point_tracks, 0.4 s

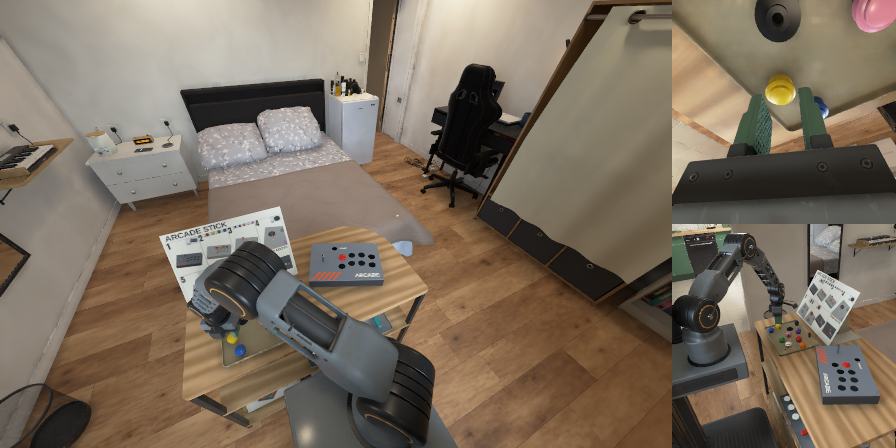R -347 350 734, 1 74 67, 100 -3 1, 30. Base. Camera 817, 0 -74 -67
0: (215.6, 312.5, 0.653)
1: (221.5, 330.0, 0.734)
2: (236.8, 329.5, 0.734)
base: (0.000, 0.000, 0.000)

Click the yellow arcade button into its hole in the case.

0: (214.4, 315.3, 0.656)
1: (220.2, 332.5, 0.736)
2: (235.4, 332.0, 0.737)
base: (0.000, 0.000, -0.001)
